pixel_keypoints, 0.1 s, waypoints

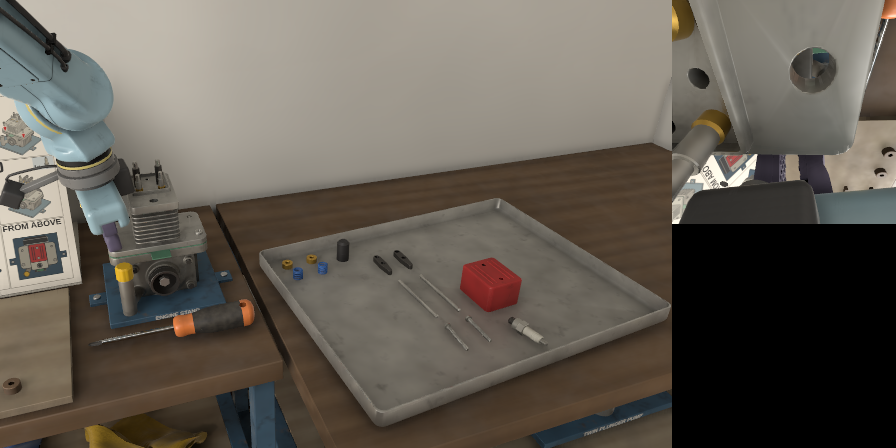R -289 15 796, 5 81 58, 48 49 -73, 9. Base. Camera 507, 3 -88 -48

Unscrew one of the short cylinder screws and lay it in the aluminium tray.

R249396500269517491282521509 B500499500
